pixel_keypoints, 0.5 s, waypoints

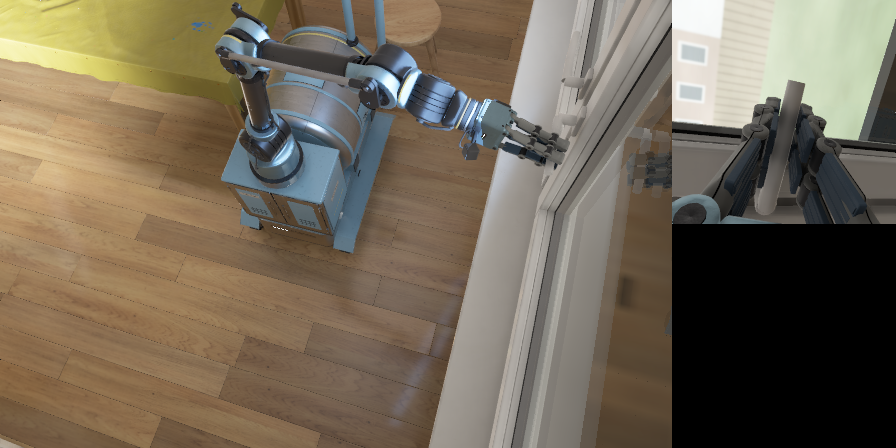R 408 -135 1038, 90 43 -11, -2 29 96, 16. Camera 2367, -12 -37 -92

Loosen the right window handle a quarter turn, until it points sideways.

R656350496718385501713393486
